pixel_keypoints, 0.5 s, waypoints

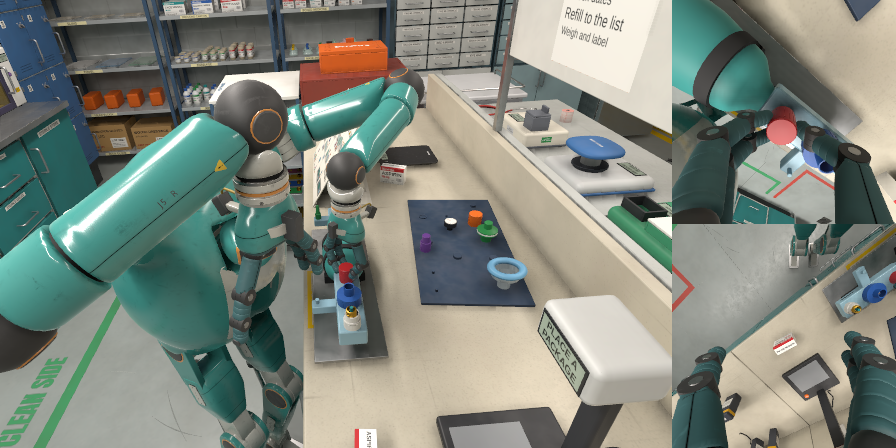R -74 91 545, 4 84 54, 51 -48 71, 126, tips 0 -75 146, 12 74 147, -12 74 147. L 24 98 911, 2 84 54, 64 41 -66, 21, tips 0 19 145, 12 -20 146, -12 -19 146. Base. Camera 694, -5 -84 -54

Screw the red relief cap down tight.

R430487500 L507496497506571504511560496t500471484i500522490m500524490
